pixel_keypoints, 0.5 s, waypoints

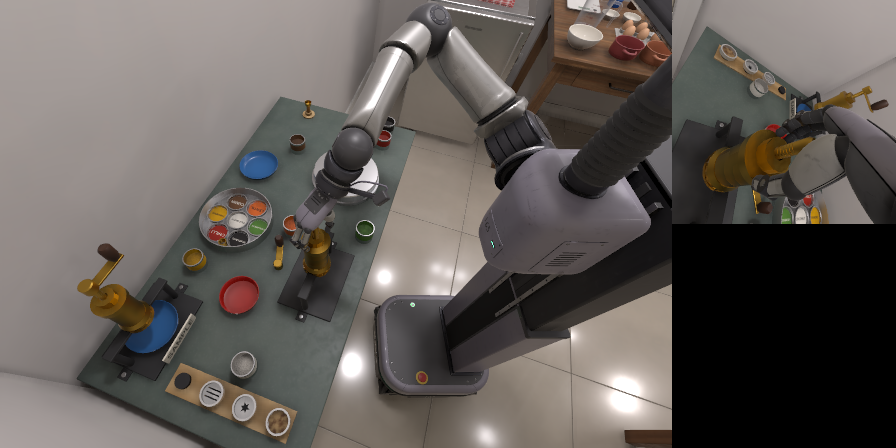R -40 27 667, -2 53 85, -76 55 -36, 49, tips 12 8 104, 20 69 105, 5 70 105, -8 34 55. Base. Camera 1652, 3 -54 -84

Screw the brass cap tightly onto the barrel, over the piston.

R477466500488500504469536494t500500500i500500500m500500500r500500500 B500500500
